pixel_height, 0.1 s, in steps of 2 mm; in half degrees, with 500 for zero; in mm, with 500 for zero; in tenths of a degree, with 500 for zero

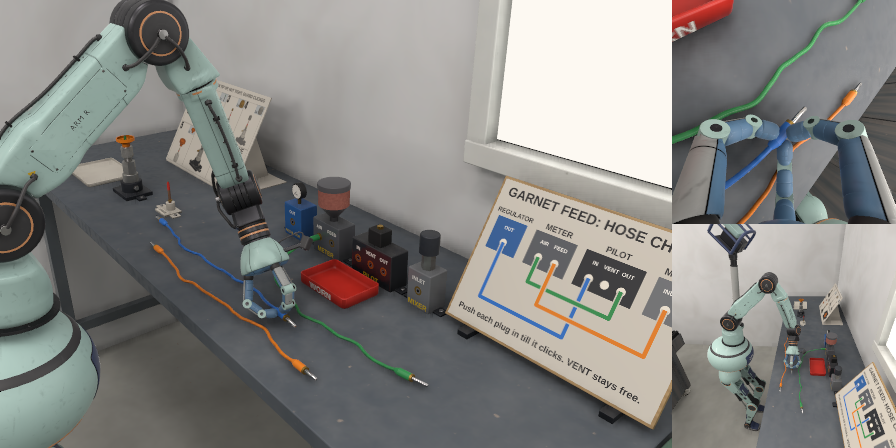R -101 663 1032, 34 82 -46, -45 -29 -84, 12, tips 0 -15 132, 10 6 131, -12 8 132. Base. Camera 1533, 0 42 91, 100 0 0

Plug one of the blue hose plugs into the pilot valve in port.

R281307443500500500488t500502498i500500500m504496497 B500500500
